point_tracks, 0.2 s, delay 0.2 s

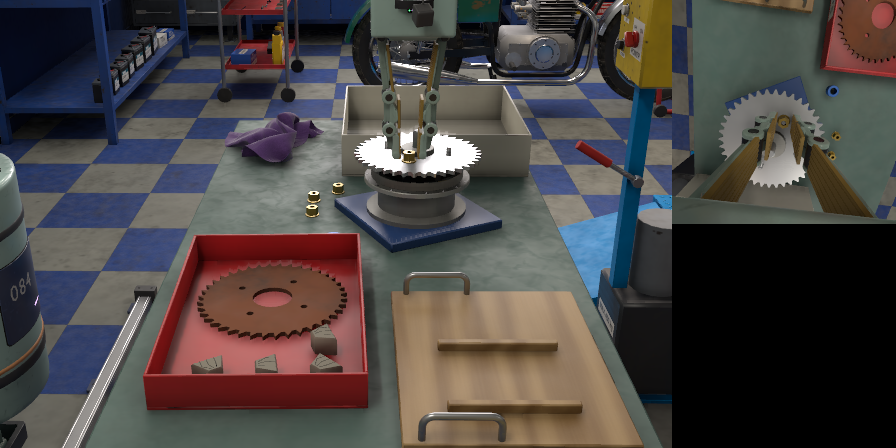R 111 -125 1294, 1 91 41, -100 0 3, 25. Camera 561, -1 -91 -41
0: (410.2, 61.3, 1.245)
1: (423.3, 139.9, 1.293)
2: (393.2, 139.9, 1.295)

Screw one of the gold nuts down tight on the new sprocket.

0: (410.6, 61.2, 1.245)
1: (419.4, 136.9, 1.307)
2: (397.1, 143.0, 1.282)
